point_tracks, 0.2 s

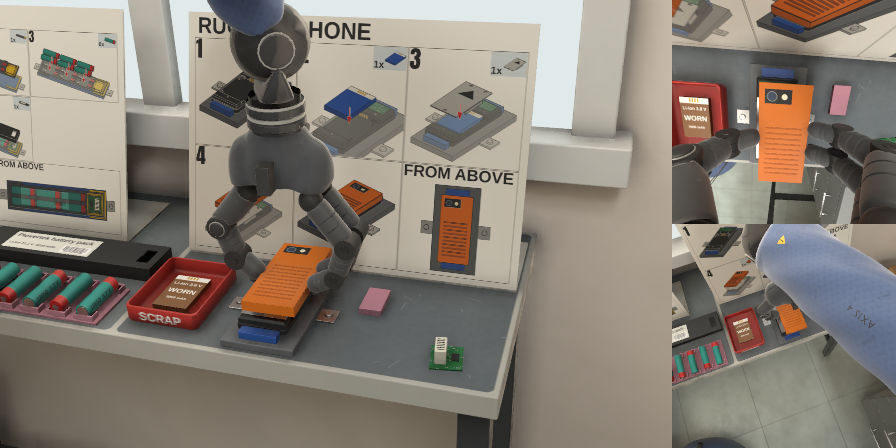R -51 58 932, 5 88 47, 95 10 -29, 55, tips 0 -41 165, 15 37 163, -15 37 163. Camera 533, -4 -89 -46
0: (280.5, 176.4, 0.876)
1: (257.3, 271.2, 0.942)
2: (320.8, 279.3, 0.921)
3: (0.000, -0.041, 0.165)
4: (0.015, 0.037, 0.163)
5: (-0.015, 0.037, 0.163)

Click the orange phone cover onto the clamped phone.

0: (272.6, 180.1, 0.889)
1: (256.1, 274.0, 0.954)
2: (306.3, 280.6, 0.936)
3: (0.000, -0.035, 0.164)
4: (0.015, 0.033, 0.162)
5: (-0.015, 0.033, 0.162)
